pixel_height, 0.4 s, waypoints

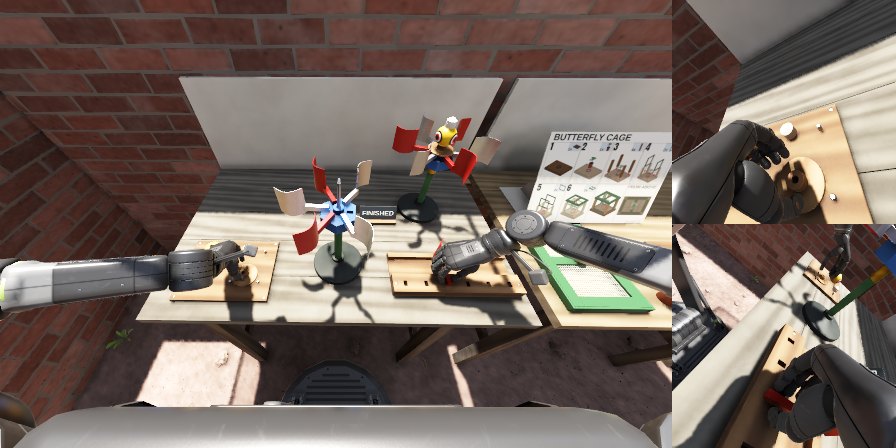R 311 570 286, 0 100 -1, -100 0 2, 21, tips 15 28 124, 21 63 125, 4 65 125, -13 65 121, -28 66 109. L -270 562 310, 9 100 3, 33 0 -94, 46, tips 15 -16 124, 21 -77 125, 4 -77 126, -12 -78 122, -28 -80 109. Base. Head 0 50. Camera 617, 0 77 64, 100 0 0

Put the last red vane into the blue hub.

R447277045500500500488t500506500i500491500m500494500r500494500l500490500 L239267055500500500499t500501500i500499501m500500500r500500500 B500500500
